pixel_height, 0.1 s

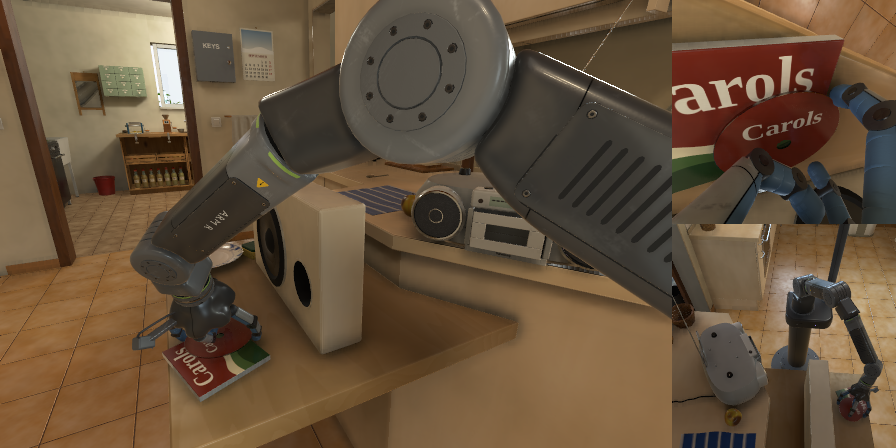R -214 383 521, -1 88 48, -2 -48 88, 3, tips 0 27 97, 65 0 148, 0 46 146, -66 1 149. Camera 399, 0 31 95, 100 0 0

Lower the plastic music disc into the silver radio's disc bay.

R218331023500500500501t500500501i494500501m500500500r506500501
